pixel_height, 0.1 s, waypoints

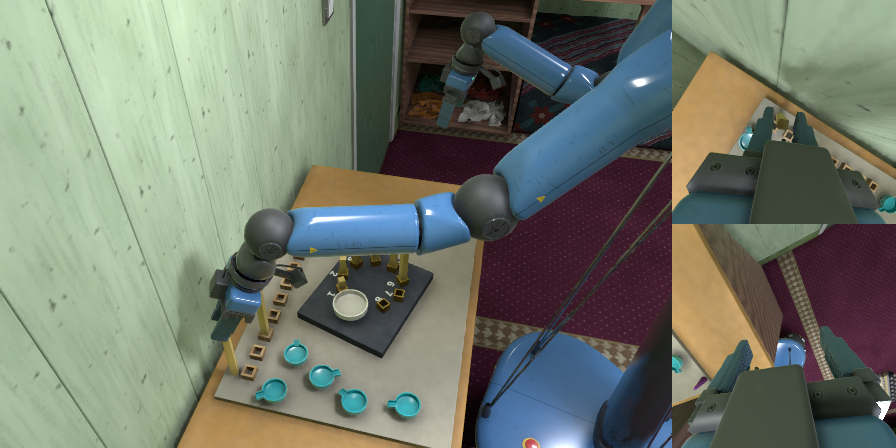R 261 782 1225, -15 98 8, 47 0 88, 94. L -217 776 581, -46 88 -6, -13 0 99, 29. Camera 935, -2 69 73, 100 3 0

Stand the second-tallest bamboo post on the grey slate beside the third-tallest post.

R449110154 L221325154500500500471
